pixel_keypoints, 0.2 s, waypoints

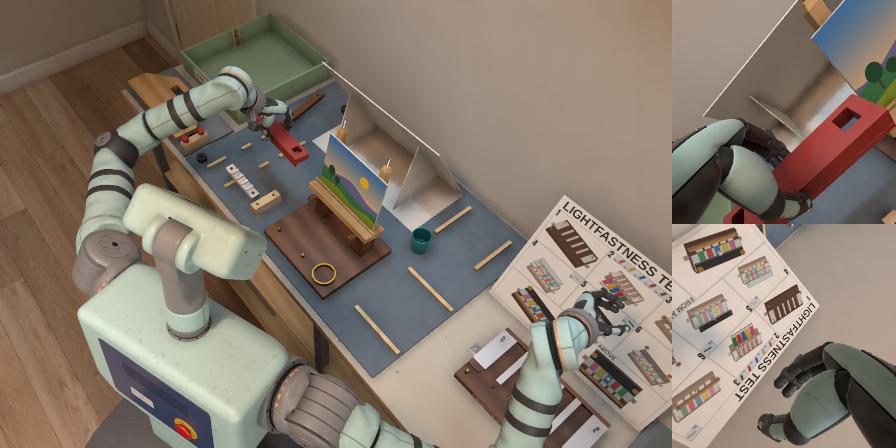R 493 163 970, 94 22 25, -2 -72 69, 29, tips 12 18 104, 18 60 105, 4 60 105. L -142 -224 1355, -2 59 81, -78 50 -38, 36, tips 13 -16 104, 18 -64 105, 3 -65 105. Base. Camera 1192, 1 -58 -81

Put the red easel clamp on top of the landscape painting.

R723619500786657498775618502t500500500i500500500m500499500 L454289461448355465461345461t502476493i500516496m500507499 B500500500
